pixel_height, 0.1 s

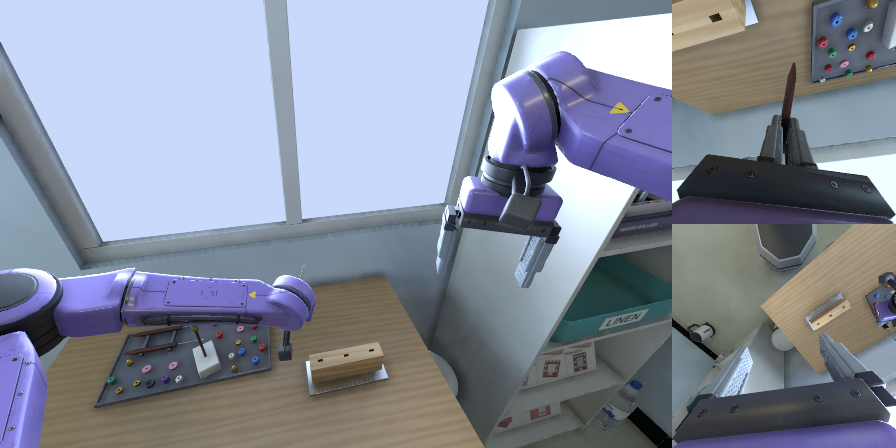R 202 250 301, 0 100 0, -97 0 25, 94. L -103 513 480, -10 74 67, -96 -24 11, 11. Base. Camera 699, 0 51 86, 100 0 0

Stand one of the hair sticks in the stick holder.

R481267449 L317310193518484488489 B500500500
